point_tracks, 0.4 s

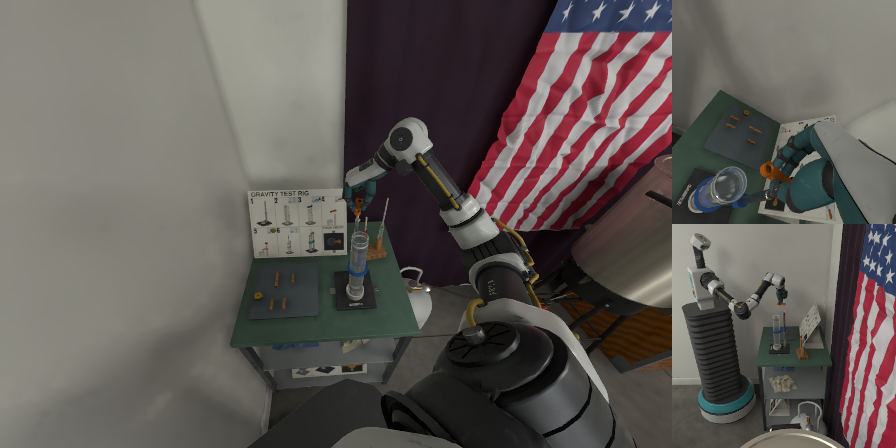R 62 -51 636, 1 74 67, -99 -6 8, 9, tips 16 34 124, 23 58 125, 6 56 125, -10 43 56, -22 42 51. Base. Head -33 42. Camera 799, 0 -74 -67
0: (359.9, 166.3, 0.555)
1: (362.1, 205.2, 0.635)
2: (352.0, 204.6, 0.637)
3: (0.016, 0.034, 0.124)
4: (0.023, 0.058, 0.125)
5: (0.006, 0.056, 0.125)
6: (-0.010, 0.043, 0.056)
7: (-0.022, 0.042, 0.051)
base: (0.000, 0.000, 0.000)
head: (-0.582, 0.733)

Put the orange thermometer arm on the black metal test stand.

0: (362.9, 172.2, 0.565)
1: (363.0, 209.3, 0.646)
2: (356.1, 209.6, 0.645)
3: (0.016, 0.054, 0.117)
4: (0.022, 0.051, 0.123)
5: (0.005, 0.044, 0.119)
base: (0.000, 0.000, -0.001)
